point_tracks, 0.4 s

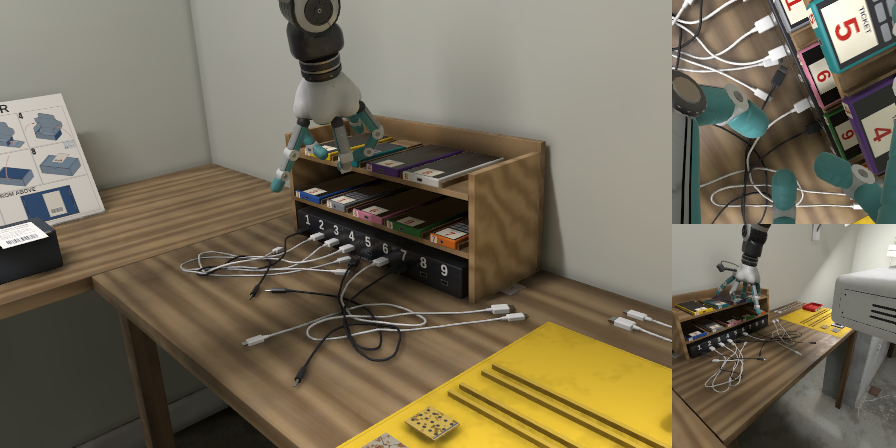R 4 -99 1042, 16 80 57, 78 26 -58, 40, tips 0 -30 133, 98 -32 140, 17 24 133, -15 21 134, -107 -35 135. Base. Camera 459, -7 -94 -34
0: (324.6, 91.2, 0.974)
1: (322.9, 157.0, 1.060)
2: (352.6, 164.6, 1.025)
3: (0.000, -0.030, 0.133)
4: (0.098, -0.032, 0.140)
5: (0.017, 0.024, 0.133)
6: (-0.015, 0.021, 0.134)
7: (-0.107, -0.035, 0.135)
base: (0.000, 0.000, 0.000)

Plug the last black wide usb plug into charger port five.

0: (324.7, 91.1, 0.974)
1: (322.4, 156.8, 1.060)
2: (353.2, 164.8, 1.024)
3: (0.000, -0.029, 0.132)
4: (0.063, -0.020, 0.152)
5: (0.018, 0.024, 0.133)
6: (-0.017, 0.023, 0.142)
7: (-0.072, -0.024, 0.153)
